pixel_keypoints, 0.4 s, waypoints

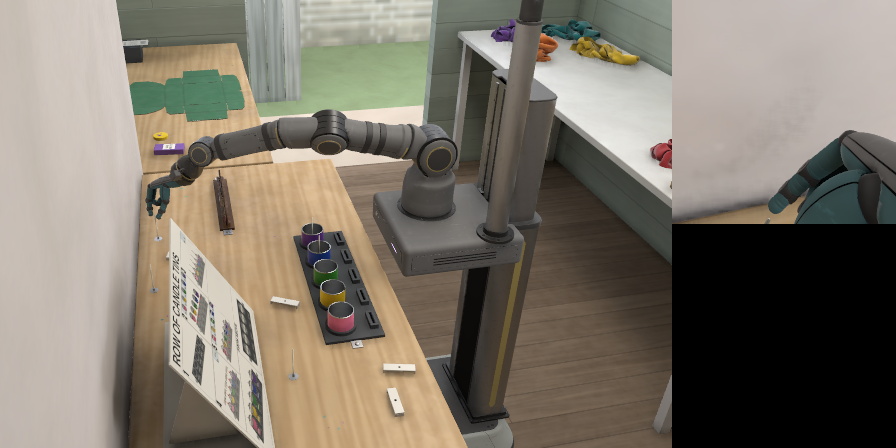R -460 -28 1720, -23 96 18, -84 -29 45, 6, tips 13 26 105, 13 52 106, 5 37 62. Base. Camera 971, 1 -85 -53

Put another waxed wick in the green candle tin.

R328418502324490501315483503t500500500i500501500m500500499 B500500500
